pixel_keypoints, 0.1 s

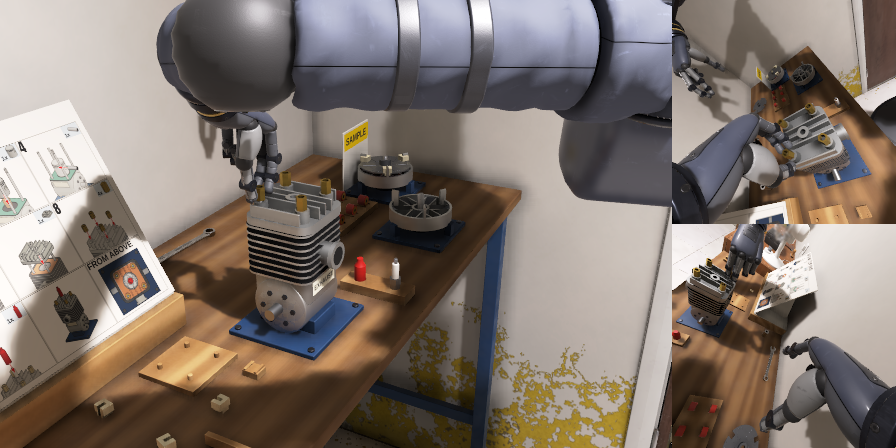R -110 -259 1243, 1 91 42, -69 32 -65, 96, tips 15 -12 123, 24 104 125, 7 106 125, -10 40 66, -21 39 59. L -103 -48 967, 1 91 41, -34 39 -86, 18, tips 15 -30 124, 23 -63 125, 6 -64 125, -10 -40 66, -21 -39 59. Base. Camera 1380, -1 -91 -42

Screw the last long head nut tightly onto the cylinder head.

R430161501t500500500i500502499m500500500r500500500l500500500 L416310500420452498425434504t500500500i500500500m500500500r500500499l500500500 B500500500
